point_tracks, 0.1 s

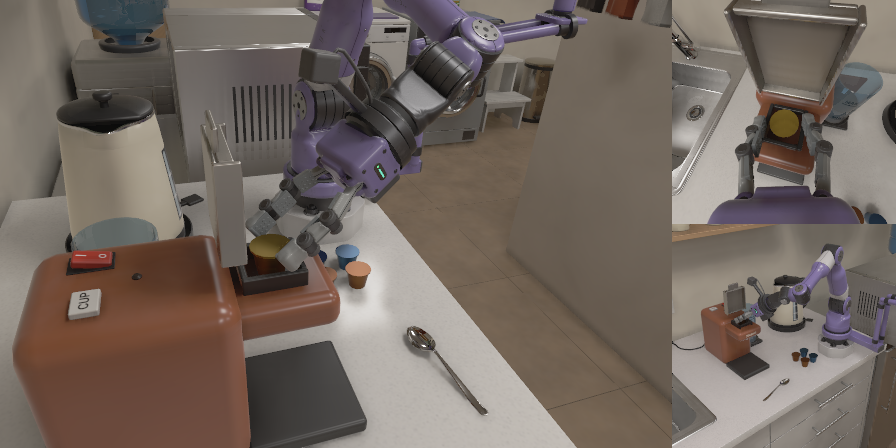R -50 12 426, -70 71 -12, -57 -45 69, 44. Camera 439, 4 -86 -52
0: (373.3, 139.9, 0.440)
1: (295.4, 255.1, 0.404)
2: (258.6, 219.9, 0.448)

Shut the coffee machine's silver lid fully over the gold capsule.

0: (379.0, 132.7, 0.440)
1: (301.8, 247.2, 0.404)
2: (264.3, 212.8, 0.448)
